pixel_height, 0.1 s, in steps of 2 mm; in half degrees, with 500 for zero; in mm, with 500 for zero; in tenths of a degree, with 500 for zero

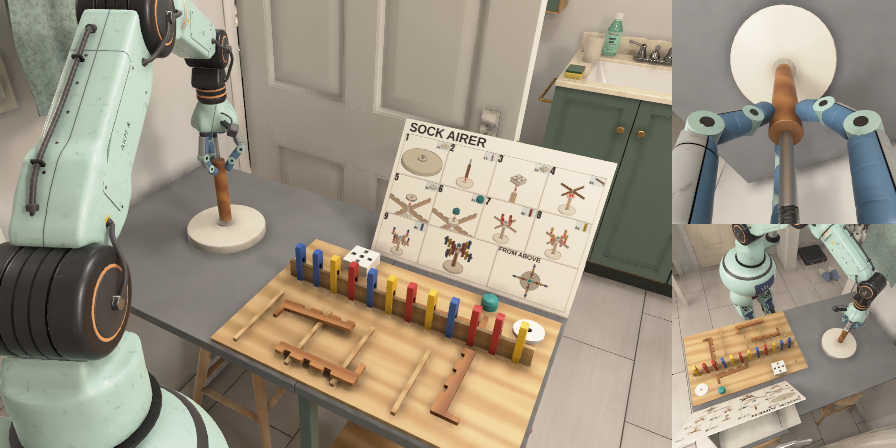R -253 547 1062, -2 100 0, -100 -2 -8, 22, tips 0 -17 146, 18 10 146, -16 10 146. Base. Camera 1540, 0 55 83, 100 0 0

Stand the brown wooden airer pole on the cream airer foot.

R218165496500559500485t500514493i481490490m521489488 B500500500
